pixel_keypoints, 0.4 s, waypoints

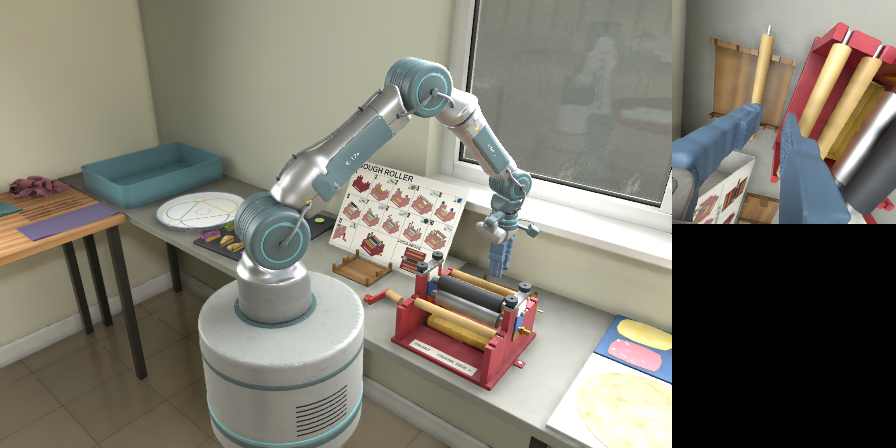R 417 123 1373, -1 90 43, -61 33 -72, 28. Base. Camera 838, 0 -90 -43

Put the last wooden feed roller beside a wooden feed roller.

R666537544663589543657600543 B500500500
